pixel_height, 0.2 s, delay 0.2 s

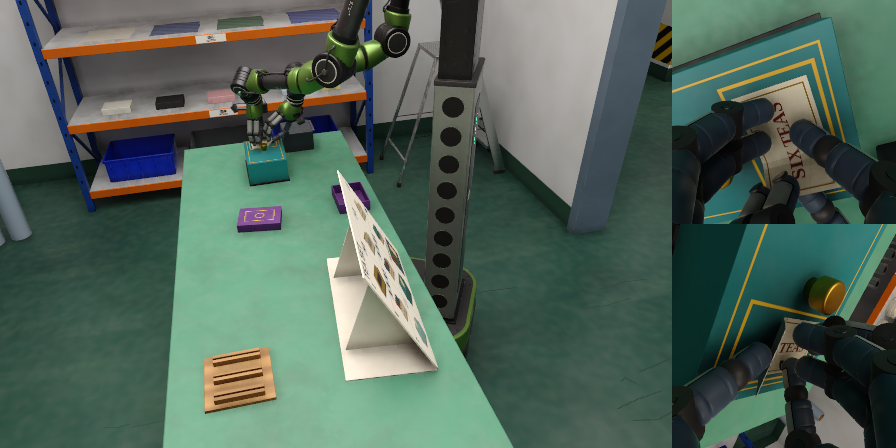R -263 762 1746, -64 72 -26, -48 -65 -59, 13, tips 0 -17 146, 12 14 146, -12 14 146. L -307 770 1746, -2 100 -6, 21 6 98, 10, tips 0 12 144, 12 -15 147, -12 -15 147. Base. Camera 867, -2 54 84, 100 5 0

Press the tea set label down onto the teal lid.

R275136106500500500497t500503499i500500500m500500500 L258141091499500500518t500518505i500500499m500500499 B500500500
